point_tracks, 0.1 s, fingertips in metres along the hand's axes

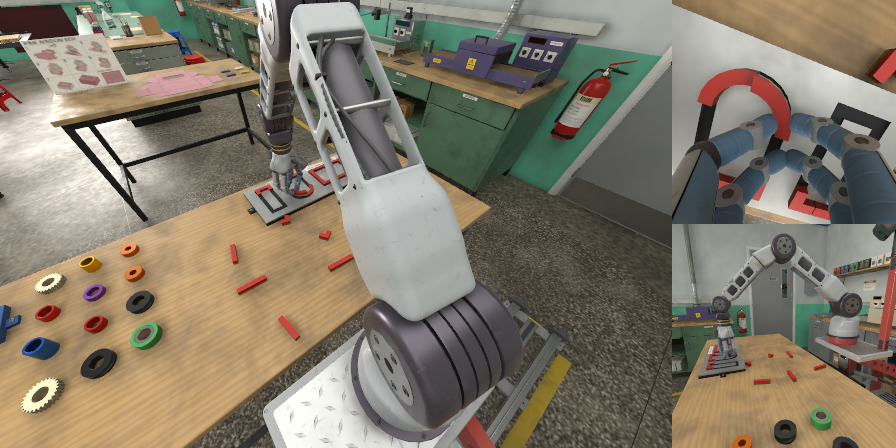R -161 -125 834, 2 67 74, -52 64 -57, 8, tips 18 -12 146, 18 12 146, -18 7 146, -18 -4 146. Base. Head -36 47. Camera 574, 0 -68 -74
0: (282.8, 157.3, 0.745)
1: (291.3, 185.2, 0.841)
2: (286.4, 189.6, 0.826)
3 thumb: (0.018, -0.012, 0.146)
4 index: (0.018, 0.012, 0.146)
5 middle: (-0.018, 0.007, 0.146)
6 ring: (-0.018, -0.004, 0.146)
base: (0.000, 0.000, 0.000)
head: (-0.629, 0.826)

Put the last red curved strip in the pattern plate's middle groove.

0: (283.4, 159.6, 0.749)
1: (291.2, 187.5, 0.844)
2: (287.6, 190.7, 0.832)
3 thumb: (0.018, -0.002, 0.141)
4 index: (0.018, -0.002, 0.139)
5 middle: (-0.018, -0.011, 0.138)
6 ring: (-0.018, 0.013, 0.137)
head: (-0.627, 0.826)
